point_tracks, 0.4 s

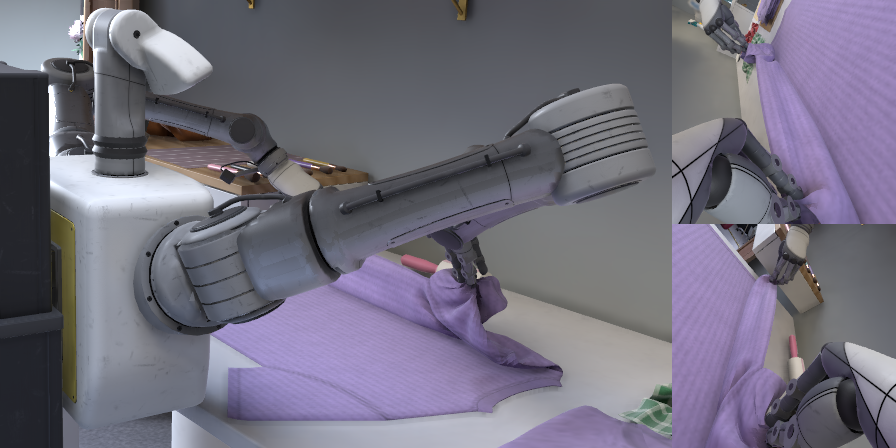R 207 80 1392, 28 85 44, -29 -36 88, 0, tips 17 41 135, 26 53 135, 8 54 136, -11 52 132. L -45 18 1749, 29 79 54, -70 -20 68, 0, tips 17 -43 134, 26 -55 136, 2 -53 135, -11 -49 130. Base. Camera 506, 6 -97 -23
0: (449.6, 208.4, 1.339)
1: (469.4, 276.7, 1.384)
2: (464.0, 271.5, 1.401)
3: (0.017, 0.041, 0.135)
4: (0.026, 0.053, 0.135)
5: (0.008, 0.054, 0.136)
6: (-0.011, 0.052, 0.132)
10: (293.1, 182.6, 1.685)
11: (308.7, 231.3, 1.756)
12: (315.6, 233.4, 1.742)
13: (0.017, -0.043, 0.134)
14: (0.026, -0.055, 0.136)
15: (0.002, -0.053, 0.135)
16: (-0.011, -0.049, 0.130)
base: (0.000, 0.000, 0.000)

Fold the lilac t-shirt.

0: (446.8, 218.4, 1.342)
1: (471.3, 283.1, 1.390)
2: (465.2, 277.9, 1.407)
3: (0.023, 0.086, 0.110)
4: (0.018, 0.029, 0.122)
5: (0.005, 0.040, 0.128)
10: (293.3, 187.9, 1.692)
11: (314.7, 232.3, 1.767)
12: (321.4, 234.4, 1.753)
13: (0.022, -0.083, 0.112)
14: (0.018, -0.030, 0.124)
15: (0.006, -0.041, 0.128)
16: (-0.011, -0.052, 0.132)
